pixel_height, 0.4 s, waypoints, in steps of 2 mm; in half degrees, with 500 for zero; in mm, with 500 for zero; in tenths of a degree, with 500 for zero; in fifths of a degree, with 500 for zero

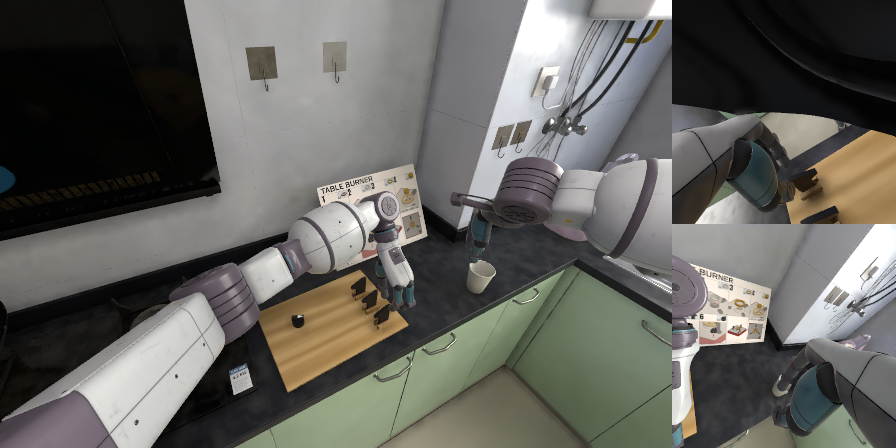R 327 452 518, 0 100 0, 37 0 93, 25, tips 21 35 153, 30 80 154, 6 80 155. L 147 634 522, 0 100 0, -49 0 87, 23, tips 22 -36 153, 30 -79 155, 6 -80 154. Base. Head 4 36. Camera 1547, 0 59 81, 100 0 0

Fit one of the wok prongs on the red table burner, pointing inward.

R473248548500500500501t500500500i500500500m500499500 L382307441500501500497t500499500i500503500m500501500 B500500500
